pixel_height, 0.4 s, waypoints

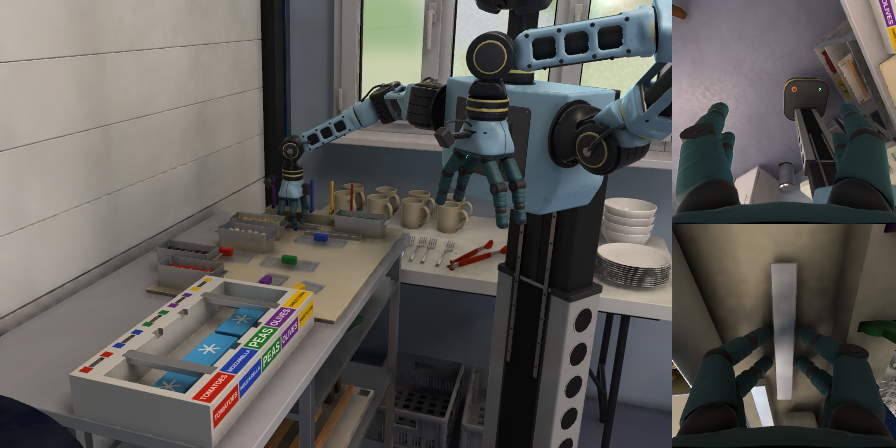R -119 594 1789, 0 100 0, 36 0 93, 26, tips 19 -21 131, 19 21 131, -19 21 131, -19 -21 131. L 219 281 936, 0 100 0, -53 0 85, 112, tips 19 66 131, 19 -66 131, -19 -66 131, -19 66 131. Base. Camera 619, 0 32 95, 100 -1 0

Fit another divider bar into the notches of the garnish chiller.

R292222024500500500477t500513497i500483495m500482495r500518495 L478205338 B500500500
